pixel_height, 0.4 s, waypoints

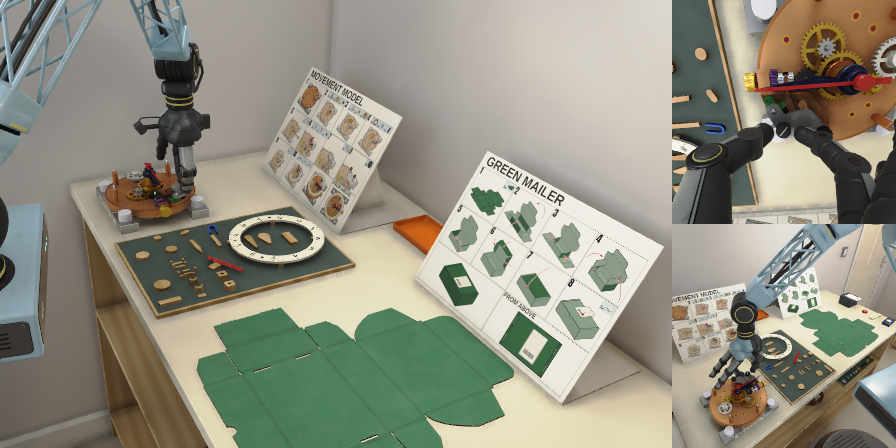R -319 714 1515, 0 100 0, -38 -1 92, 24, tips 0 -25 176, 30 124 157, 0 23 178, -30 125 157. Base. Camera 804, 2 47 88, 100 -5 0

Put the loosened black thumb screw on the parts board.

R184181083505500502501t500500500i500500500m500499500r500499500 B500500500
